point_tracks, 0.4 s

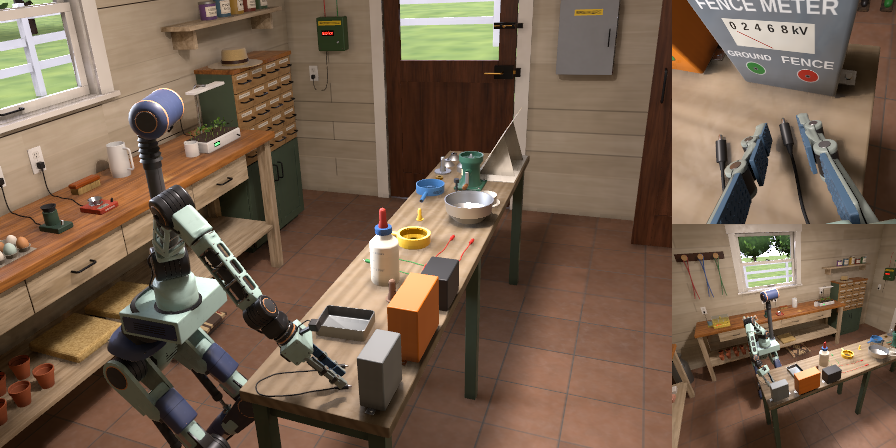R 5 401 1659, 69 64 33, 7 40 -91, 34. Base. Camera 1078, -7 -91 -40
0: (304.7, 348.5, 1.619)
1: (336.0, 368.3, 1.683)
2: (337.5, 380.9, 1.634)
base: (0.000, 0.000, 0.000)

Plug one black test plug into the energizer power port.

0: (304.5, 352.2, 1.623)
1: (335.8, 371.4, 1.688)
2: (337.5, 384.1, 1.639)
